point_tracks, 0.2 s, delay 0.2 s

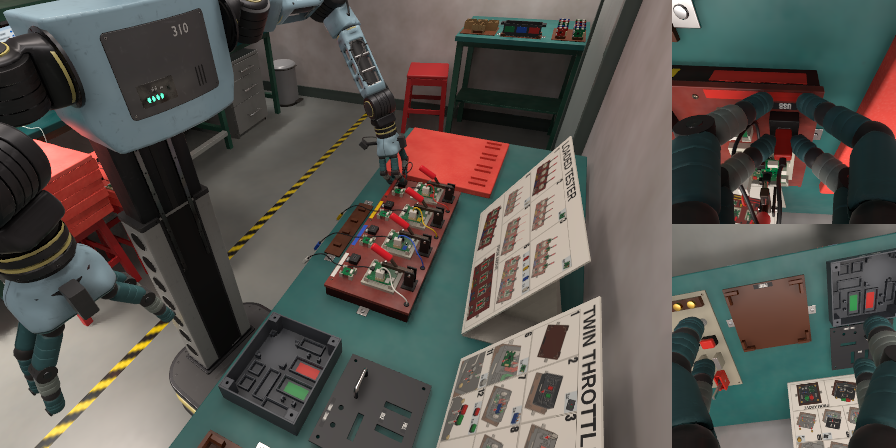R -256 134 436, 5 77 64, 59 -54 60, 112, tips 19 -66 131, 19 66 131, -19 66 131, -19 -66 131. L 182 -141 1167, 29 83 48, 44 -56 70, 16, tips 18 17 131, 19 -16 131, -19 -13 130, -19 12 130. Base. Camera 707, -5 -77 -64
0: (48.9, 269.1, 0.360)
1: (43.0, 391.3, 0.397)
2: (155.5, 304.5, 0.476)
3: (0.019, -0.066, 0.131)
4: (0.019, 0.066, 0.131)
5: (-0.019, 0.066, 0.131)
6: (-0.019, -0.066, 0.131)
10: (387.0, 138.1, 1.110)
11: (398.2, 172.8, 1.180)
12: (394.3, 178.6, 1.155)
13: (0.018, 0.017, 0.131)
14: (0.019, -0.016, 0.131)
15: (-0.019, -0.013, 0.130)
16: (-0.019, 0.012, 0.130)
base: (0.000, 0.000, 0.000)

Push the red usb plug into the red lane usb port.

0: (49.1, 268.8, 0.360)
1: (43.3, 391.0, 0.397)
2: (155.7, 304.2, 0.476)
10: (387.0, 138.0, 1.110)
11: (398.3, 172.6, 1.181)
12: (394.1, 178.7, 1.154)
14: (0.019, -0.017, 0.131)
15: (-0.019, 0.002, 0.122)
16: (-0.019, -0.002, 0.122)
